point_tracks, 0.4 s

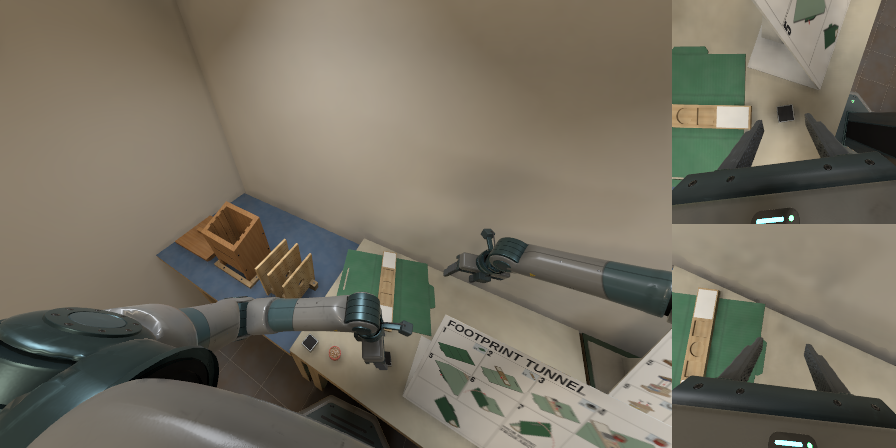R 435 183 792, 2 41 91, 97 22 -12, 76. L 133 366 653, 29 68 67, -7 72 -69, 76. Base. Camera 813, 0 -70 -72
0: (477.1, 266.9, 0.682)
1: (444.1, 271.4, 0.798)
2: (472.3, 278.0, 0.786)
10: (373.3, 334.1, 0.573)
11: (381.8, 367.6, 0.620)
12: (379.6, 331.1, 0.687)
base: (0.000, 0.000, 0.000)

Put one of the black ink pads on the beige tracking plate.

0: (477.0, 266.9, 0.682)
1: (444.0, 271.3, 0.798)
2: (472.2, 278.0, 0.786)
10: (376.4, 341.8, 0.604)
11: (384.5, 373.1, 0.651)
12: (381.6, 337.6, 0.718)
